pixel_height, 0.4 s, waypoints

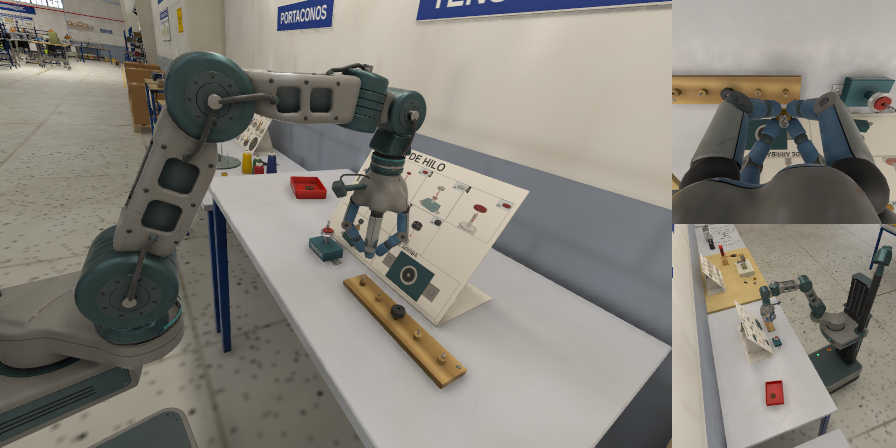R 108 306 534, 0 100 0, 23 0 97, 16, tips 0 -18 155, 18 0 156, 0 17 155, -18 0 155. Base. Camera 415, 5 44 90, 99 -12 0

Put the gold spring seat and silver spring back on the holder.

R345215133500500501485t500516492i473500483m500475484r524500485 B500500500
